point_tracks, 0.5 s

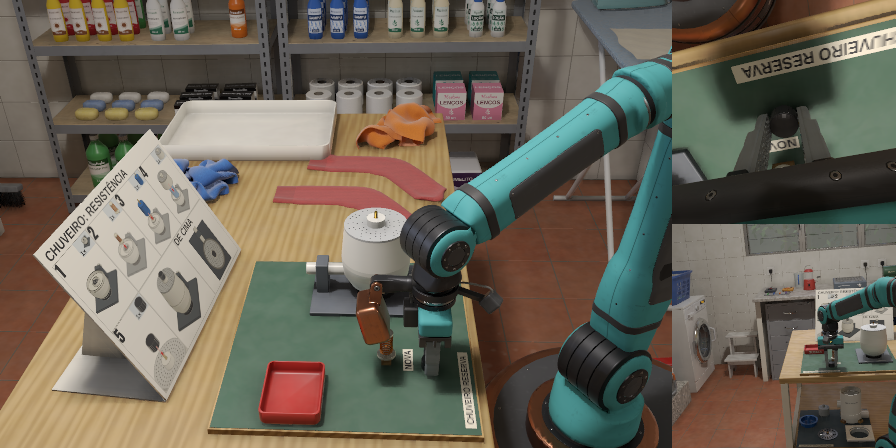R 150 214 1120, 3 85 53, -6 53 -85, 28. Camera 805, -3 -85 -53
0: (433.2, 298.3, 1.056)
1: (429.2, 348.2, 1.140)
2: (430.8, 369.3, 1.099)

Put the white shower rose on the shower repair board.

0: (433.5, 279.8, 1.039)
1: (429.1, 328.6, 1.129)
2: (431.4, 356.2, 1.075)
